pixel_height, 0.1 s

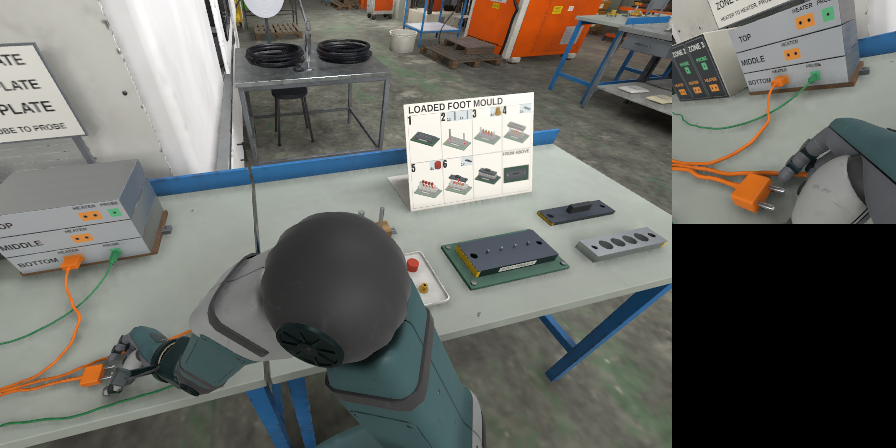R -404 563 226, -76 56 -33, -38 2 92, 31, tips 15 15 124, 15 78 126, 7 43 74. Base. Head -15 42. Camera 575, 0 67 74, 100 0 0

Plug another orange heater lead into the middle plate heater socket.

R101370011500499500501t500499500i500501500m500500500 B500500500 E501499
